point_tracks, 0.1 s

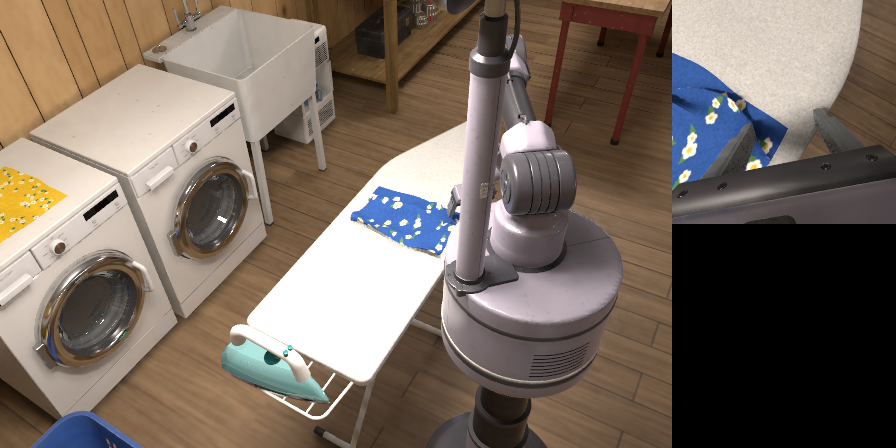R 380 -43 1800, -1 38 93, 98 -19 9, 80. Camera 2137, -8 -72 -68
0: (472.8, 191.3, 1.689)
1: (447.6, 211.7, 1.796)
2: (480.0, 205.3, 1.805)

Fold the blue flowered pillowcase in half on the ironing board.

0: (478.2, 186.4, 1.681)
1: (452.8, 207.2, 1.788)
2: (485.4, 200.8, 1.796)
